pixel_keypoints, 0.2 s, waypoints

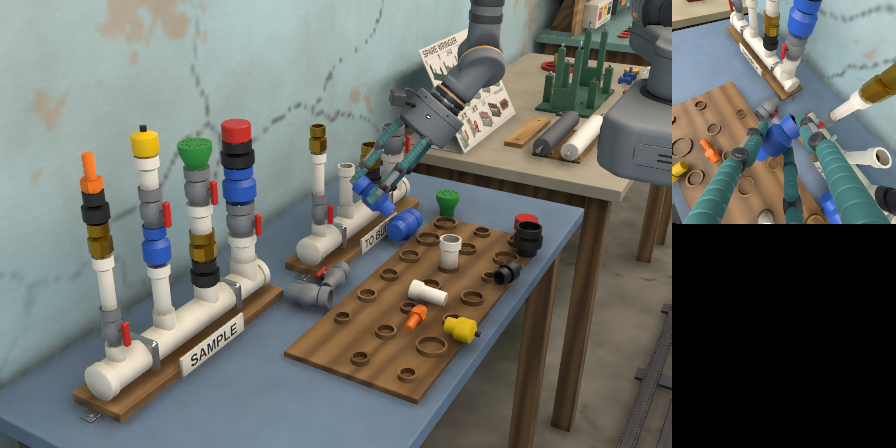R 62 -62 1389, -64 74 21, -73 -67 14, 49. Base. Camera 1504, 0 -90 -43

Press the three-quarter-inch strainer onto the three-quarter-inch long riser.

R575350547530423547513382541 B500499500
